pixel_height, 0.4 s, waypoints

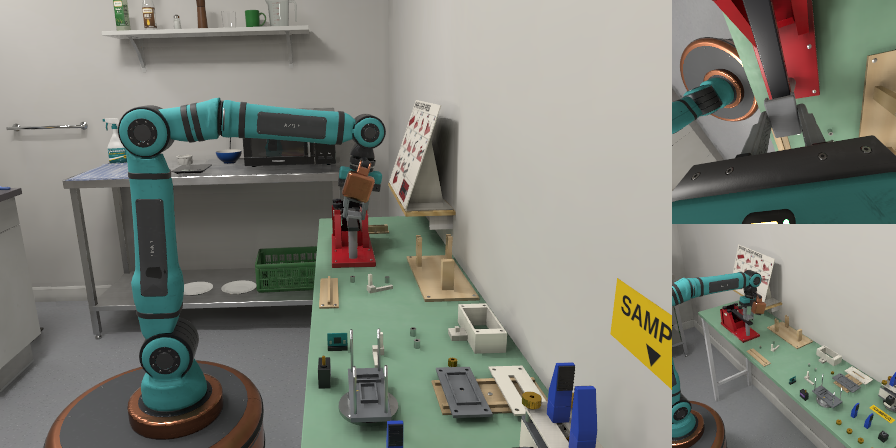R 40 347 1367, -17 99 0, 99 17 1, 37. Camera 490, -1 26 96, 100 3 0

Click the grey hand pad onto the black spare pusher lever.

R353214141500500500490
